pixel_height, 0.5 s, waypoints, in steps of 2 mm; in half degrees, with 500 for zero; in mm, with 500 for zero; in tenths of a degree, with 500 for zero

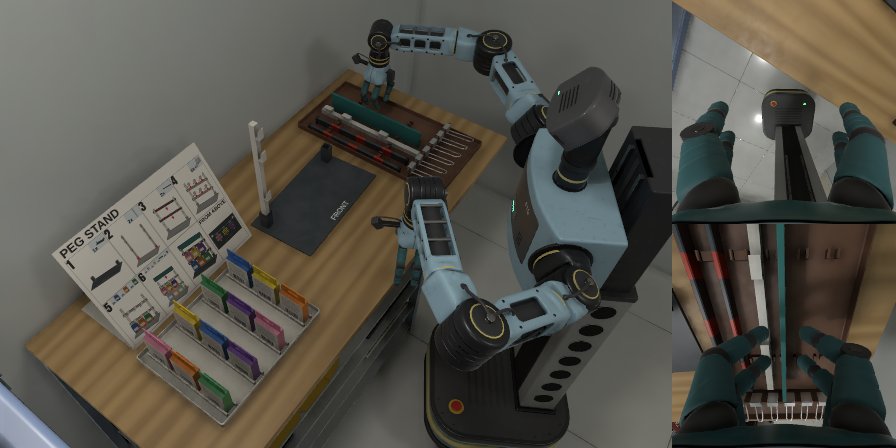R 126 1121 1409, 0 100 0, 59 0 81, 30, tips 19 -23 131, 19 23 131, -19 23 131, -19 -23 131. L 160 1041 760, -5 100 6, 9 -5 99, 112, tips 19 66 131, 19 -66 131, -19 -66 131, -19 66 131. Base. Camera 2015, 0 77 63, 100 0 0

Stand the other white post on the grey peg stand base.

R375106433500500500483t500504499i500494499m500495499r500506499 L405255487499500499500 B500500500
